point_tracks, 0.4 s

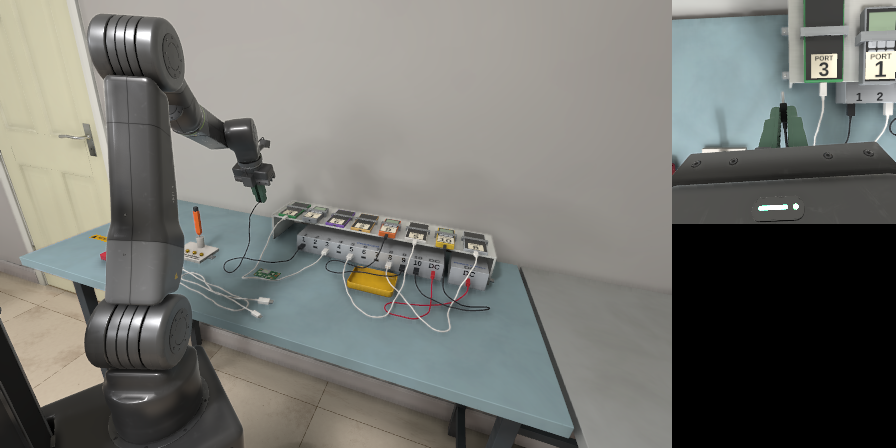R -236 -83 1011, 5 70 71, 96 16 -22, 8. Base. Camera 505, 5 -92 -40
0: (250.9, 165.1, 0.925)
1: (256.1, 196.0, 1.014)
2: (264.1, 197.3, 1.008)
base: (0.000, 0.000, 0.000)

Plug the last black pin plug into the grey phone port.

0: (275.8, 178.1, 0.881)
1: (280.8, 209.6, 0.969)
2: (286.9, 210.7, 0.963)
